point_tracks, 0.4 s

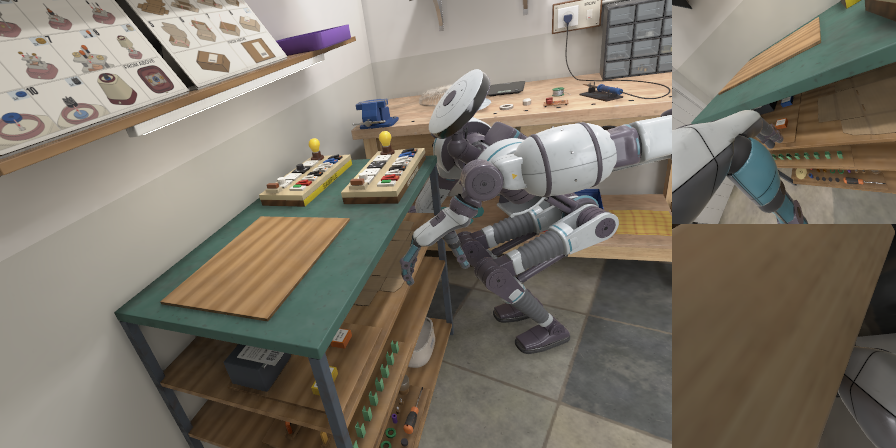R 270 90 2523, 5 -90 44, 29 43 85, 105, tips 30 58 150, 38 177 119, 6 190 126. L 251 112 1035, 20 88 43, 98 -22 -1, 119, tips 22 14 152, 30 -130 154, 6 -130 154. Base. Camera 1385, -20 -87 -44
0: (379.2, 256.1, 2.471)
1: (377.2, 233.5, 2.470)
2: (381.3, 241.8, 2.577)
3: (0.030, 0.058, 0.150)
4: (0.038, 0.177, 0.119)
5: (0.006, 0.190, 0.126)
10: (430.6, 225.9, 0.983)
11: (462.5, 261.9, 1.035)
12: (408.2, 274.0, 1.036)
13: (0.022, 0.014, 0.152)
14: (0.030, -0.130, 0.154)
15: (0.006, -0.130, 0.154)
base: (0.000, 0.000, 0.000)

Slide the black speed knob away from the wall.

0: (379.3, 256.2, 2.470)
1: (377.3, 233.5, 2.469)
2: (381.5, 242.0, 2.577)
4: (0.038, 0.178, 0.120)
5: (0.007, 0.194, 0.119)
10: (430.5, 225.9, 0.983)
11: (462.4, 261.8, 1.035)
12: (408.1, 273.9, 1.036)
